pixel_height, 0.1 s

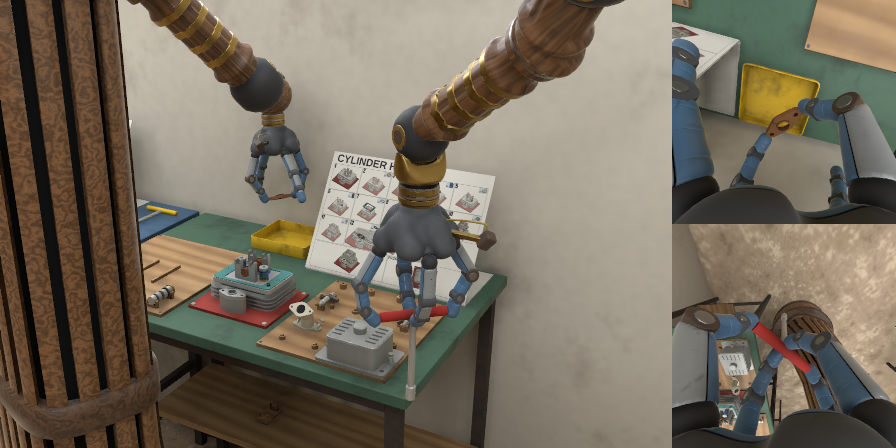R 119 569 1083, 0 100 0, -97 0 -23, 103, tips 0 -61 178, 14 0 178, 0 61 178, -13 0 178. L -148 676 1945, 7 99 -14, -88 -1 -48, 63, tips 0 41 179, 134 0 166, 0 -42 179, -134 0 166. Base. Camera 807, 0 36 93, 100 0 0

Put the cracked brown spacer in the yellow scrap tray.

R413311239500500500485t501530491i466500474m501459486r532501477 L278205098501499500485t500497499m500504499r500500500 B500500500
